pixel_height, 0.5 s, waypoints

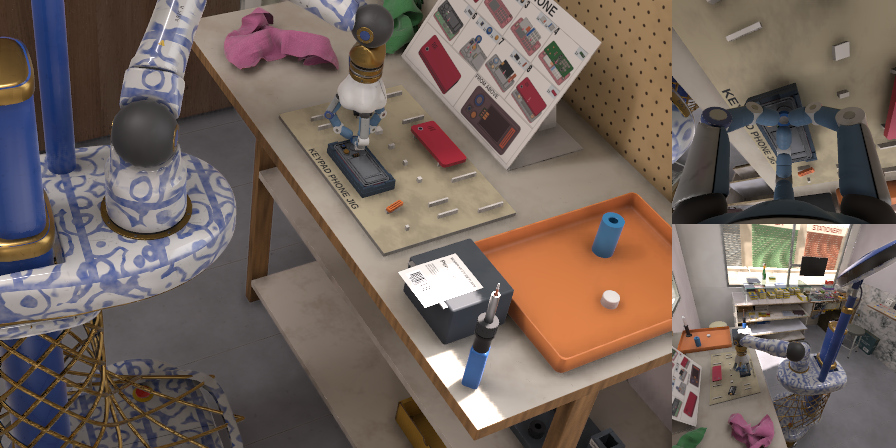R 167 1303 1641, 0 100 0, 93 0 -35, 13, tips 0 -14 133, 12 7 133, -12 7 133. Base. Camera 1351, 7 68 73, 100 -10 0

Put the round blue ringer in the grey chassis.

R355140045500501500487t500503498i497497498m504498497 B500499500
